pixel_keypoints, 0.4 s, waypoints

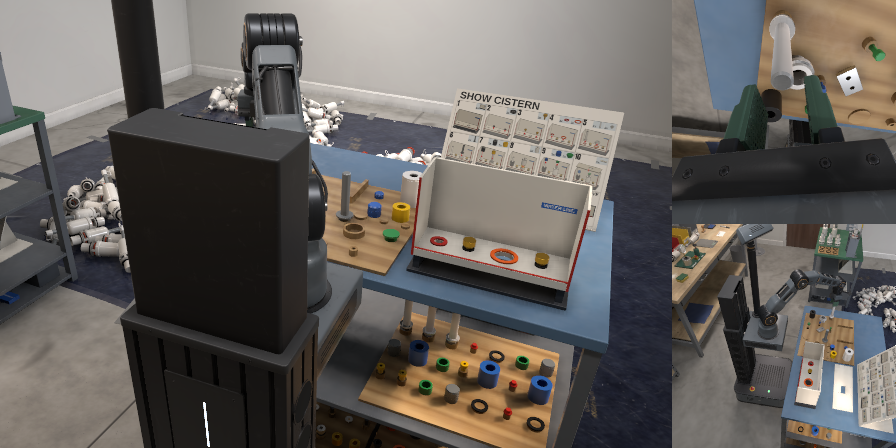R -191 -228 1470, -3 88 48, 100 3 0, 36. Base. Camera 701, 3 -87 -48

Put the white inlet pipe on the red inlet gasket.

R422307508 B500500500
